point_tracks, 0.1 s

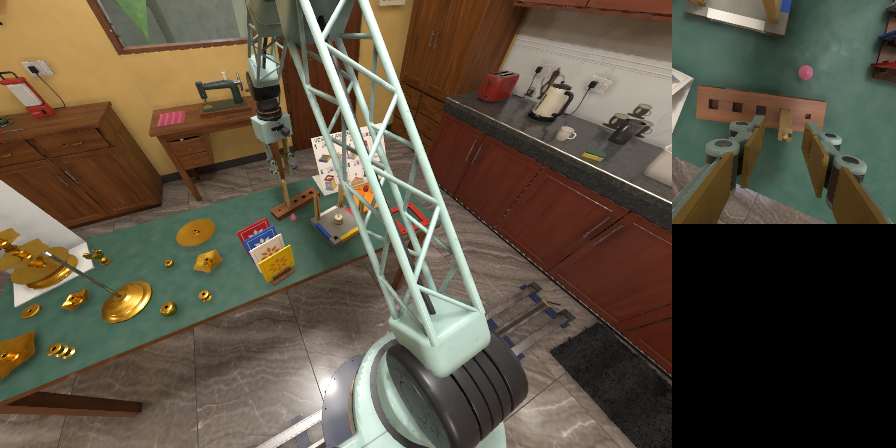R -234 -228 983, 2 67 74, -73 51 -45, 44. Camera 1585, 0 -66 -75
0: (276.0, 145.6, 0.895)
1: (287.9, 168.1, 0.998)
2: (275.5, 174.1, 0.969)

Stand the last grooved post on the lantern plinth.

0: (274.5, 145.6, 0.900)
1: (286.0, 167.7, 1.005)
2: (273.8, 173.6, 0.975)
